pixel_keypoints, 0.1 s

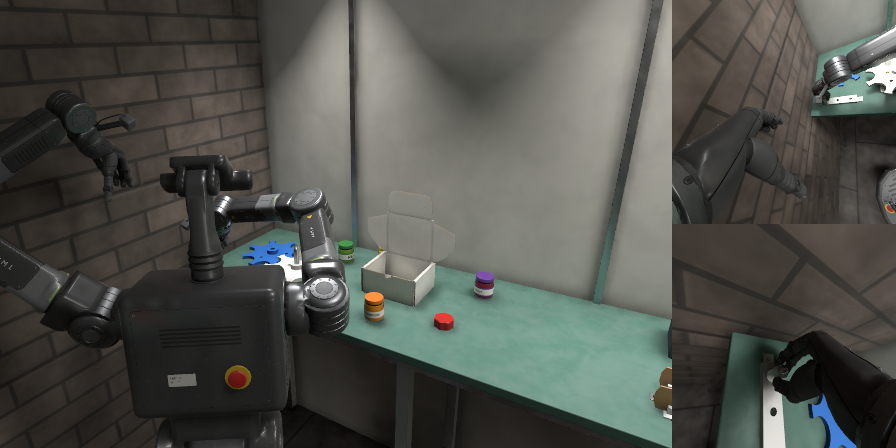R -387 115 1493, 3 93 36, -50 -30 81, 13, tips 16 33 124, 24 62 125, 6 60 125, -9 40 63, -21 39 57. L -517 -83 1106, 3 93 36, 5 36 -93, 96, tips 15 12 123, 21 -106 124, 4 -106 125, -13 -107 122, -28 -104 102. Base. Camera 687, -3 -93 -36

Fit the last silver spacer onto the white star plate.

R374493496380547499378543492t501519493i498490497m500490495r500500498l500500498 L273372500273458500292437500 B500500500
